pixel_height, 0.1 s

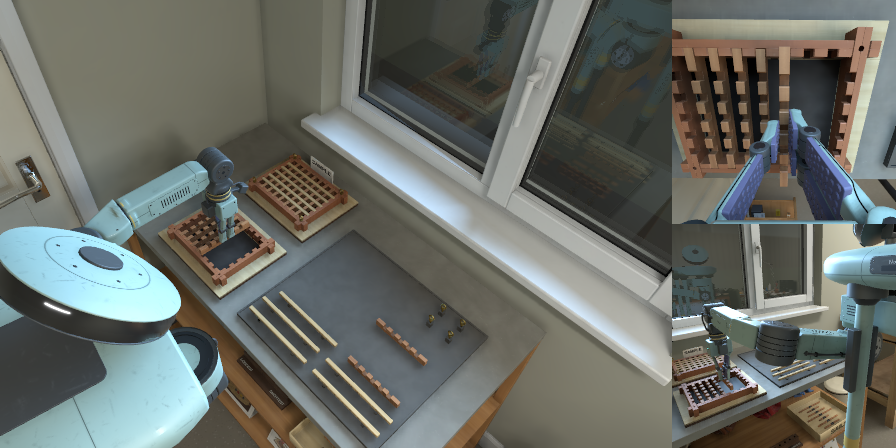R -264 1168 998, -2 100 -1, 69 0 -72, 9. Base. Camera 1250, 3 75 66, 100 -4 0

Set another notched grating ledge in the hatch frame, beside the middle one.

R223232079500500500491 B500500500
